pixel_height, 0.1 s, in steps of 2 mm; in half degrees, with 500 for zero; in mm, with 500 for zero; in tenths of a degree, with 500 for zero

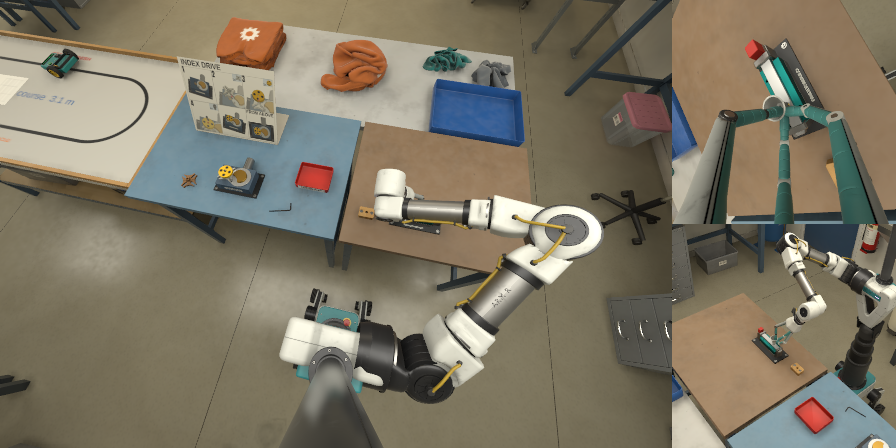R 282 832 383, 46 87 15, -85 49 -21, 0, tips 0 -7 199, 5 3 199, -5 4 198. Base. Camera 1785, 0 93 36, 100 0 0

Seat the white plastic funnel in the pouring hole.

R409209472500500500499t500512496i492490496m511491494 B500500500
